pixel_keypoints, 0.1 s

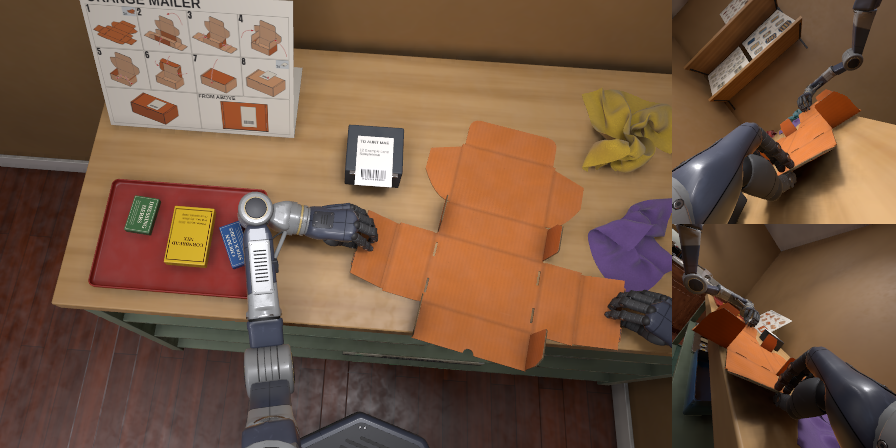R 544 178 1049, -53 -10 84, -60 -65 -46, 2, tips 15 38 125, 21 53 125, 4 56 125, -13 57 122, -28 52 110. L 62 42 1096, 65 33 69, -76 15 64, 5, tips 15 -33 125, 21 -51 126, 4 -54 125, -13 -52 122, -27 -53 110. Base. Camera 1941, 1 -35 -94

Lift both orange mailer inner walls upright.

R840658499776637498773630501t502519494i499494497m500496498r500498499l500499500 L491500500525530498533528502t500496499i500503499m500503500r500501499l500502500 B500500500
